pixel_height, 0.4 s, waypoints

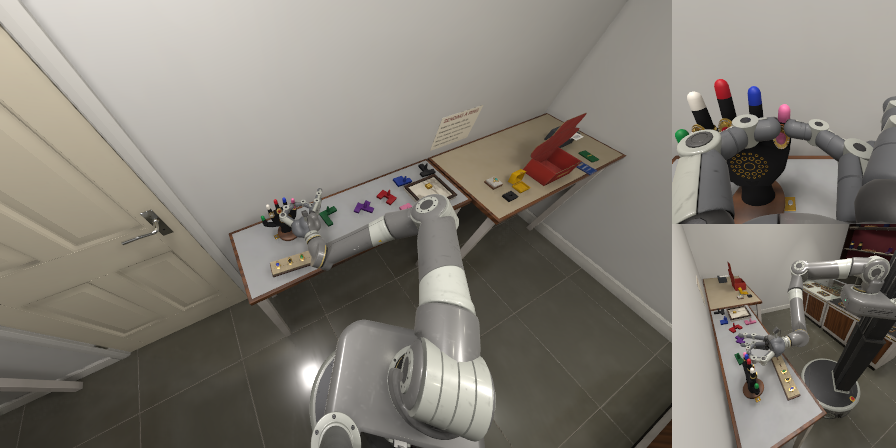R -174 760 643, -46 0 89, 89 6 46, 3, tips 0 -16 157, 30 116 164, 0 10 158, -30 116 165. Camera 952, 0 82 58, 100 0 0

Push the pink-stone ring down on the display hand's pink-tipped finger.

R293205180501500499497t500502499i500488507m500497499r500497502
